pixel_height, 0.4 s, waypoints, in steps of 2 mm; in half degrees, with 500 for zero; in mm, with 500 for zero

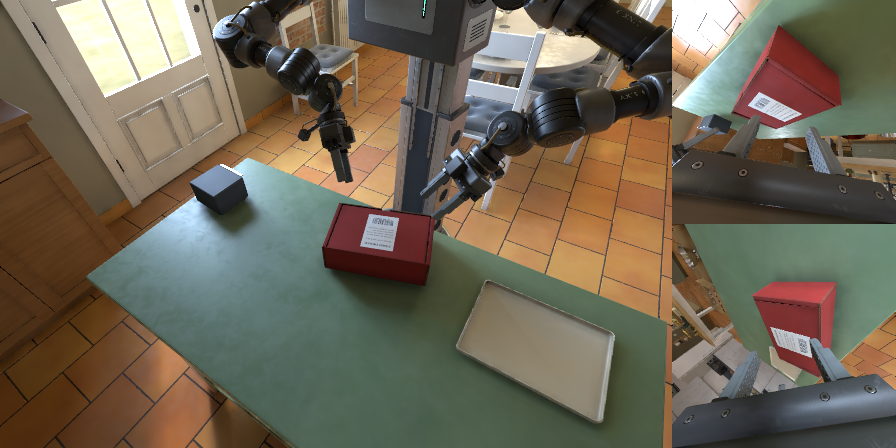R -9 534 682, 20 71 -68, 21 64 74, 70. L 185 544 585, -66 75 -11, 16 0 -99, 64. Camera 1509, -4 71 70, 100 6 0

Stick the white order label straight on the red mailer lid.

R344176487500500500500 L438200485500500500506
